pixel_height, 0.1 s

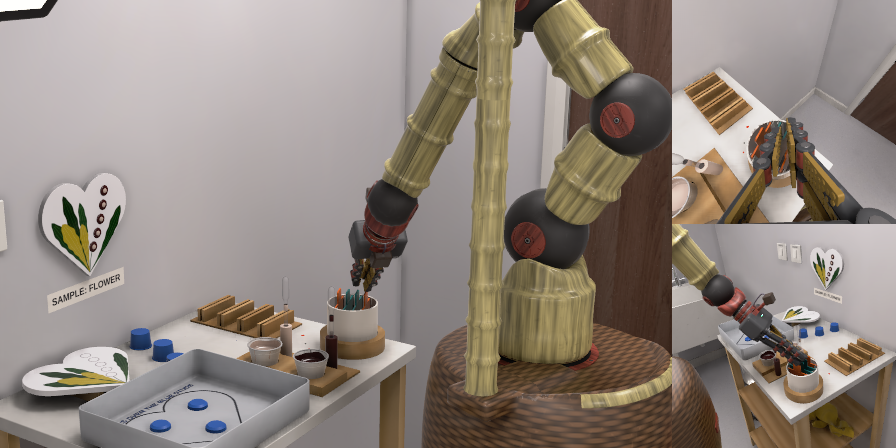R 51 644 1886, -16 71 68, 97 0 23, 8. Camera 785, 0 28 96, 100 0 0

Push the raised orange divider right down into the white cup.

R362279136499500500501
